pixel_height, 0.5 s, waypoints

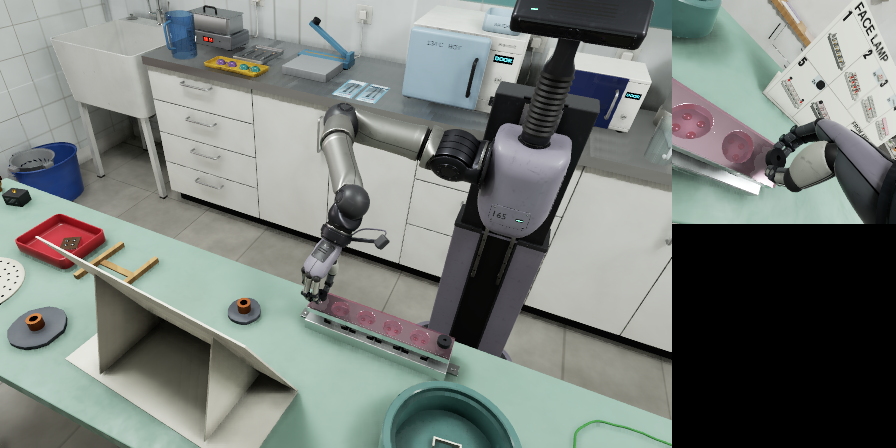R 5 685 659, 1 100 0, -66 0 -75, 19, tips 12 24 104, 20 56 105, 5 55 104, -8 34 53. Base. Camera 765, 3 61 79, 100 -5 0

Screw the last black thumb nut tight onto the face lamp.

R319293079501639501485t503518494i499492497m500494497r500500496
